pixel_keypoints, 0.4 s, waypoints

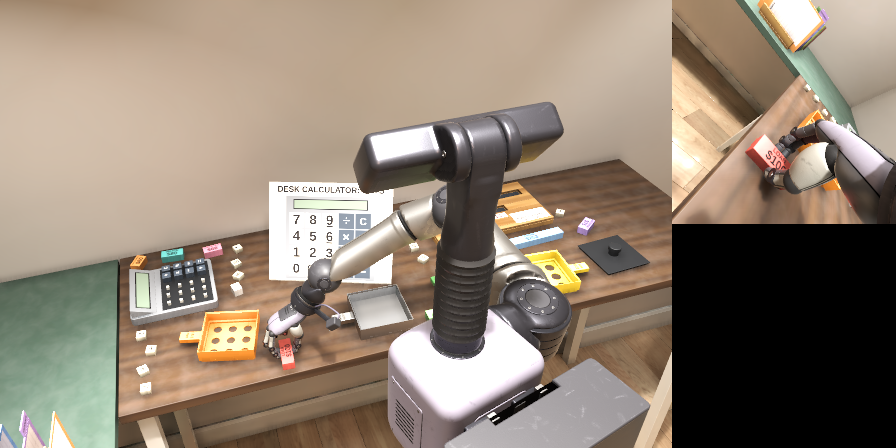R -106 268 1298, 5 81 59, -98 16 -14, 22, tips 13 22 104, 20 57 105, 5 57 105, -8 34 52. Base. Camera 995, -5 -81 -59

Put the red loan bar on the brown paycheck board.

R440574456452640458439643459t501511497i499494499m500495498r500500497
